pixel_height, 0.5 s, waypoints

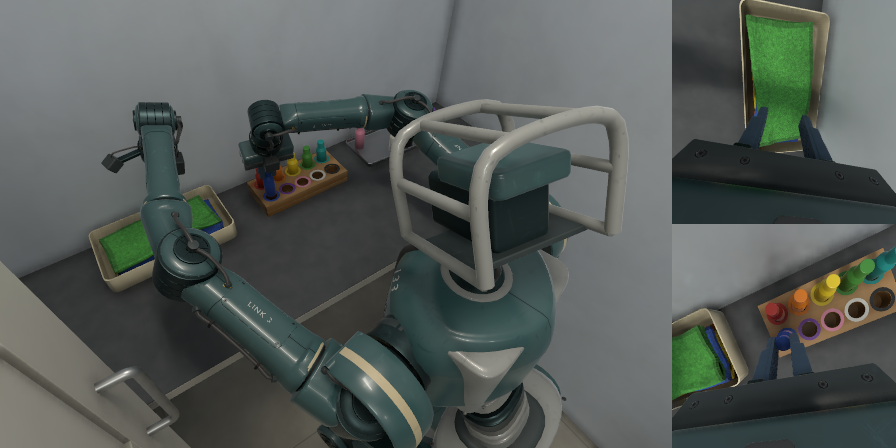R -175 664 764, -15 93 34, 92 1 39, 18. L -382 626 643, -27 96 6, -39 -16 91, 44. Base. Camera 781, -1 75 67, 100 2 0

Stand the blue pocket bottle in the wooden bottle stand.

R267172115501501500494 L162196154500501500500 B500500500
